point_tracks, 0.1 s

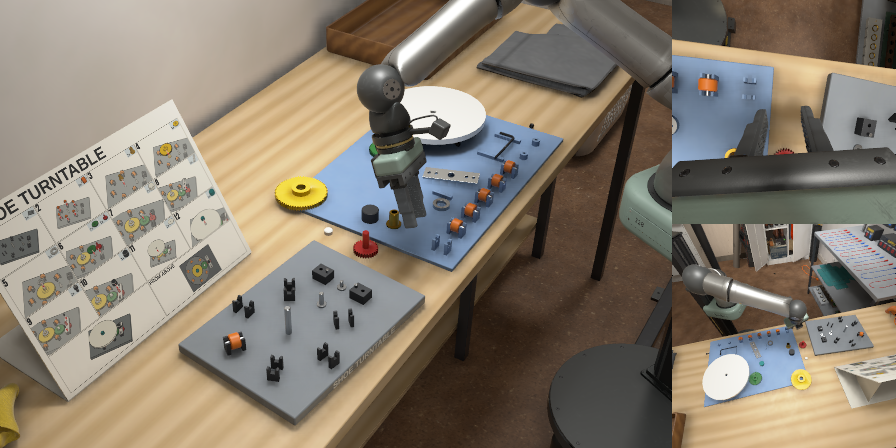R 133 -14 1502, 27 91 30, -40 39 -83, 36. Base. Camera 1003, -1 -79 -61
0: (395.7, 147.7, 1.466)
1: (418.9, 208.1, 1.525)
2: (407.9, 220.9, 1.479)
base: (0.000, 0.000, 0.000)

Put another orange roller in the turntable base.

0: (409.2, 143.4, 1.497)
1: (440.7, 199.7, 1.551)
2: (427.5, 213.8, 1.509)
